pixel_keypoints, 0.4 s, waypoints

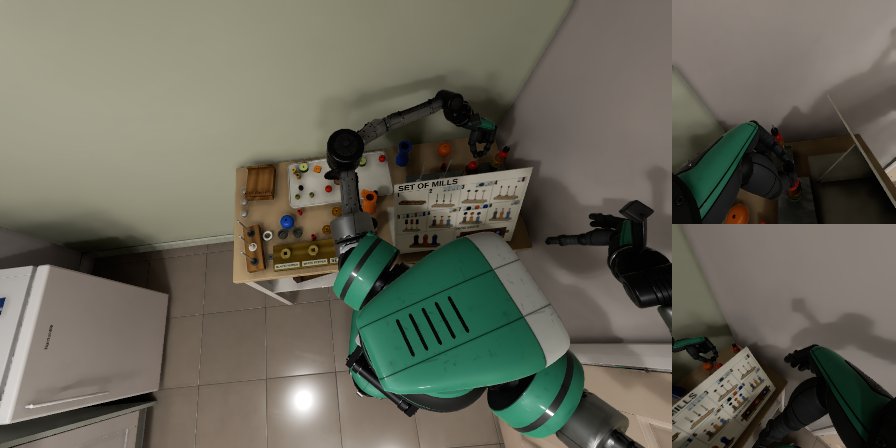R 489 12 628, -25 -10 96, 91 -37 19, 96, tips 15 -12 123, 21 106 124, 4 106 125, -13 107 122, -28 104 102. L 457 -226 968, 23 72 65, -94 34 -5, 7, tips 16 -30 125, 16 -58 126, 7 -45 65, -10 -42 58, -22 -42 52. Base. Camera 1070, -9 -36 -93

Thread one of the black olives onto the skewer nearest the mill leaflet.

R807520500714523499757492500t500500500 L644341512639396511644393511t500491498i501508498m500500500r500500499l501501501 B500500500
